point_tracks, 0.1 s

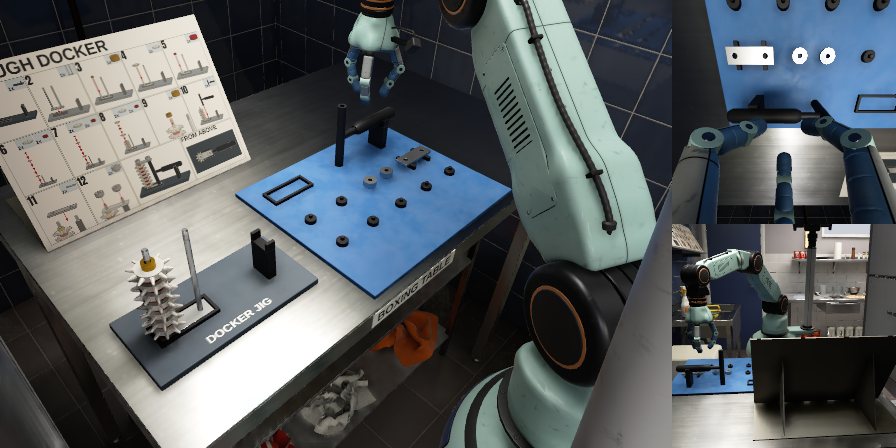R 66 -264 997, -4 77 64, -96 14 -23, 43, tips 0 -30 147, 25 15 147, -26 15 147. Base. Camera 598, 4 -76 -65
0: (374.0, 28.1, 0.920)
1: (383.5, 88.3, 1.005)
2: (353.2, 90.8, 0.990)
3: (0.000, -0.030, 0.147)
4: (0.025, 0.015, 0.147)
5: (-0.026, 0.015, 0.147)
base: (0.000, 0.000, 0.000)

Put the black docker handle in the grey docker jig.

0: (373.5, 40.5, 0.939)
1: (383.2, 98.3, 1.024)
2: (353.1, 101.1, 1.009)
5: (-0.027, 0.015, 0.147)
